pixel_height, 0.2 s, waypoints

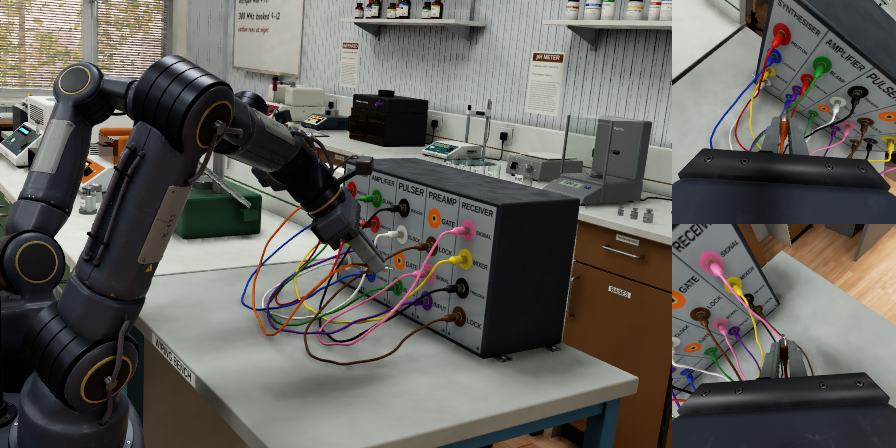R 86 327 1199, 66 74 13, -5 21 -98, 12. L -29 286 1460, 55 72 43, 79 -28 -54, 12. Base. Camera 496, 1 22 98, 100 -7 0

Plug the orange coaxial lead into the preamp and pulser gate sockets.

R381247188504488499488 L329191232498518494488 B500500500
